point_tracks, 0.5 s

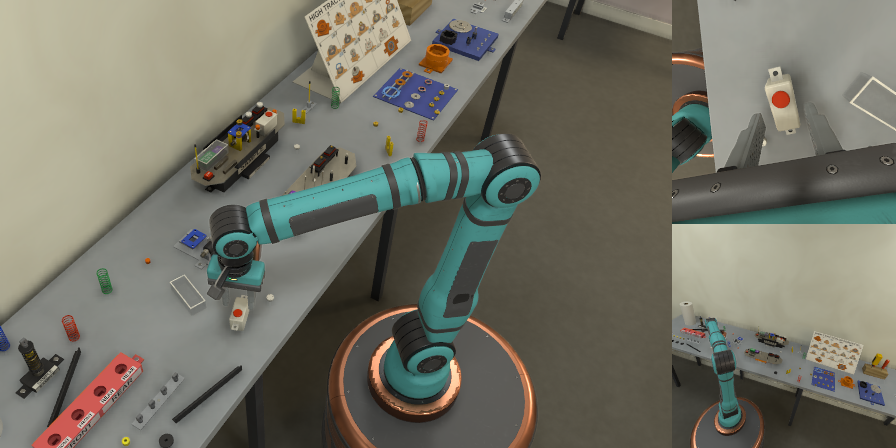R -211 167 1473, -6 68 73, -99 -14 6, 45. Camera 2125, 6 -68 -73
0: (234.8, 264.9, 1.385)
1: (252.4, 302.3, 1.471)
2: (223.0, 297.8, 1.474)

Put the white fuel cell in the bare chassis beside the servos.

0: (236.4, 274.9, 1.409)
1: (253.3, 311.0, 1.495)
2: (224.3, 306.7, 1.498)
